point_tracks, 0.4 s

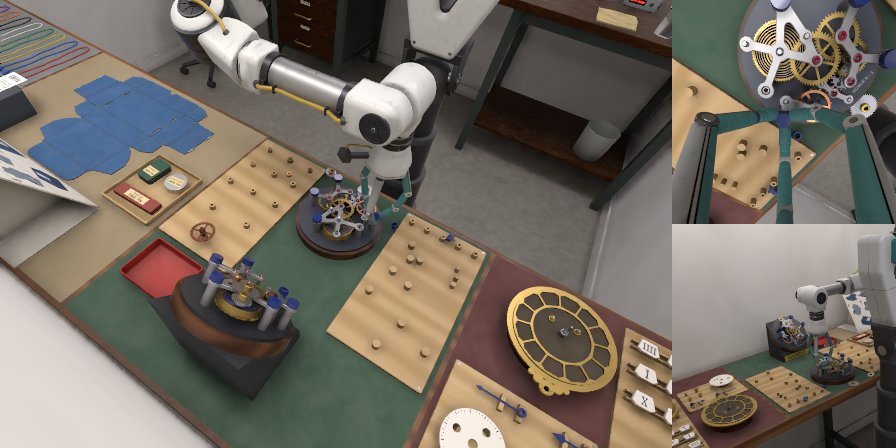R 83 -19 794, -7 61 79, 44 -69 57, 14, tips 0 -14 199, 10 7 199, -11 8 199. Camera 1547, 8 -61 -79
0: (383.8, 174.3, 0.700)
1: (370.8, 219.6, 0.785)
2: (376.7, 208.9, 0.804)
3: (0.000, -0.014, 0.199)
4: (0.010, 0.007, 0.199)
5: (-0.011, 0.008, 0.199)

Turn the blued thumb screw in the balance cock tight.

0: (384.3, 174.5, 0.697)
1: (369.6, 215.4, 0.790)
2: (378.5, 213.1, 0.796)
3: (0.000, -0.015, 0.199)
4: (0.011, 0.007, 0.199)
5: (-0.011, 0.009, 0.199)
